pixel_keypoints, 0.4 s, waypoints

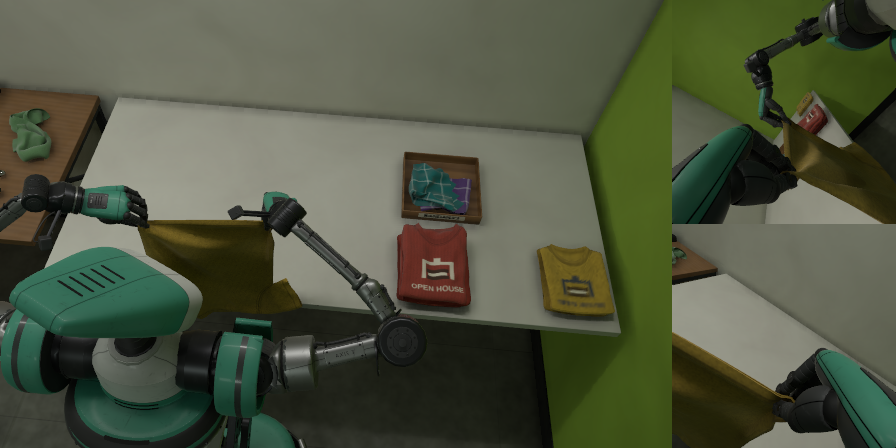R -162 1 1386, -23 53 82, -5 -84 53, 0, tips 15 43 124, 22 53 127, 2 48 125, -13 47 122, -28 49 109. L -441 -4 1323, 38 28 88, -93 10 36, 0, tips 18 -45 125, 22 -57 127, 5 -46 125, -13 -47 121, -27 -49 109. Base. Camera 2262, 2 -57 -82

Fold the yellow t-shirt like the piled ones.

R439456500431505500431494500t506538476i496474488m503491494r500501500 L267471500301497501310495499t502461476i497528487m500511493r500500500l500500500 B500500500
